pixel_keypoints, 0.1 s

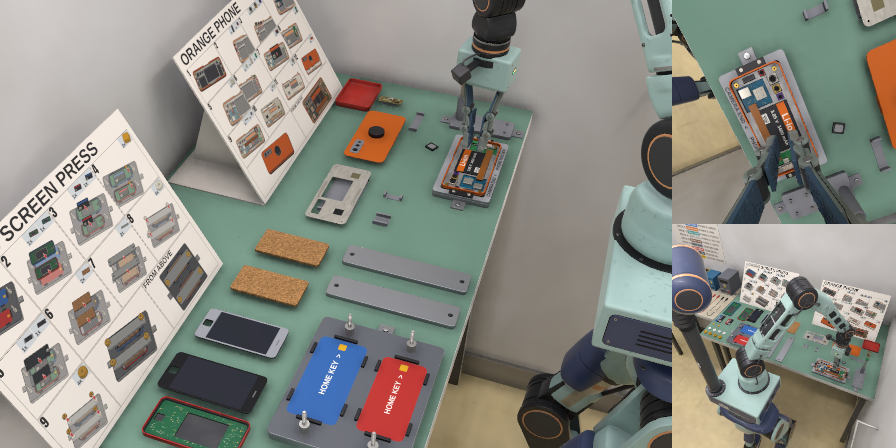R 257 -160 1542, -3 76 65, -89 -32 34, 15. Base. Camera 933, 2 -76 -64

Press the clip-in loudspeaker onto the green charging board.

R621265515625356511603342518 B500500500
